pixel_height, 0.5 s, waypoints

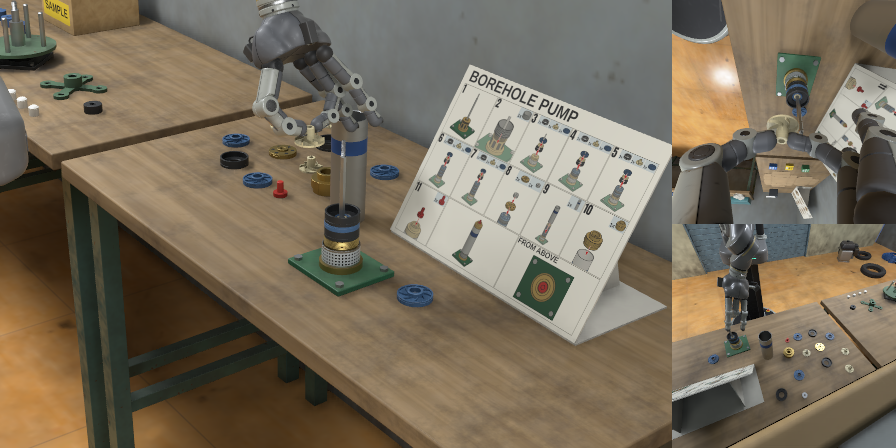R -25 580 1500, 27 91 -32, 77 0 64, 11, tips 0 -21 158, 30 97 176, 0 14 160, -30 97 176. Base. Camera 806, 1 44 90, 100 -2 0

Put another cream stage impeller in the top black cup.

R344117251501503502489t500503499i500499501m500495498r500499501
